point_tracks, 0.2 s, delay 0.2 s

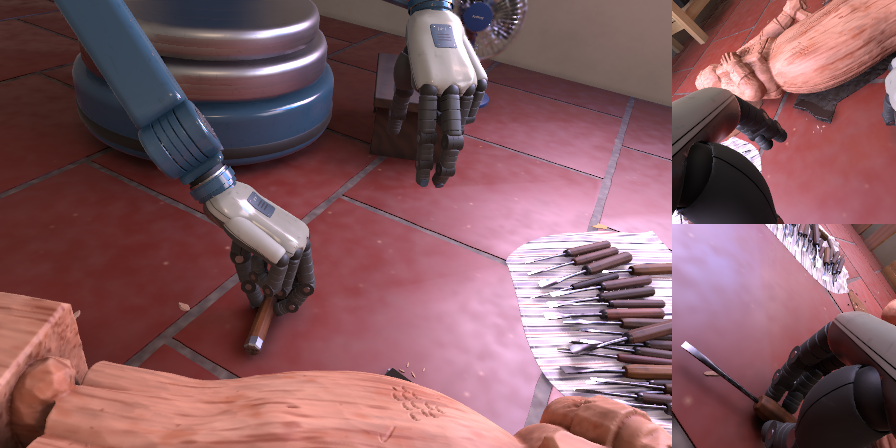R -101 115 802, -9 89 44, 99 13 -7, 17, tips 21 45 176, 34 83 178, 9 84 178, -14 60 81, -31 58 74. L 117 -118 797, -11 81 58, -24 -58 77, 136, tips 22 14 176, 33 -145 178, 9 -148 178, -14 -57 94, -30 -55 85. Camera 592, 10 -81 -58
0: (272.3, 228.1, 0.749)
1: (258.0, 295.2, 0.803)
2: (281.3, 298.6, 0.801)
3: (0.021, 0.045, 0.176)
4: (0.034, 0.083, 0.178)
5: (0.009, 0.084, 0.178)
6: (-0.014, 0.060, 0.081)
7: (-0.031, 0.058, 0.074)
10: (427.7, 70.3, 0.728)
11: (394.1, 124.5, 0.857)
12: (430.6, 172.4, 0.736)
13: (0.022, 0.014, 0.176)
14: (0.033, -0.145, 0.178)
15: (0.009, -0.148, 0.178)
16: (-0.014, -0.057, 0.094)
17: (-0.030, -0.055, 0.085)

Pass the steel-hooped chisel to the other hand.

0: (258.9, 202.1, 0.716)
1: (261.6, 271.9, 0.779)
2: (275.5, 273.0, 0.775)
3: (0.025, 0.074, 0.166)
4: (0.031, 0.069, 0.172)
5: (0.008, 0.070, 0.171)
6: (-0.015, 0.060, 0.079)
7: (-0.031, 0.059, 0.073)
10: (430.4, 57.9, 0.732)
11: (389.3, 119.8, 0.842)
12: (415.5, 153.3, 0.736)
13: (0.021, -0.002, 0.176)
14: (0.034, -0.127, 0.178)
15: (0.009, -0.131, 0.178)
17: (-0.030, -0.055, 0.084)
